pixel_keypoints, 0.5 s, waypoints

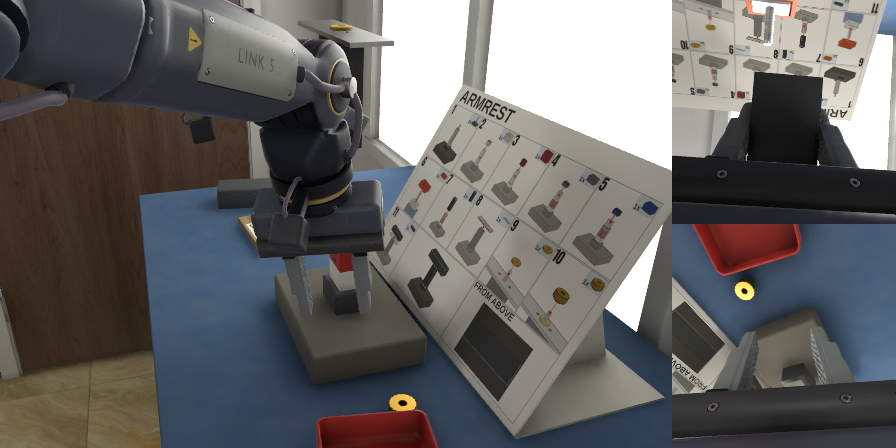R -1 73 612, 13 81 57, -99 6 14, 46. L 12 -125 720, 81 34 47, -33 -39 86, 49. Base. Camera 467, 0 -91 -42

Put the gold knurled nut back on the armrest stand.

R575525571599675557538692513 L435327522511400510527418520 B500500500
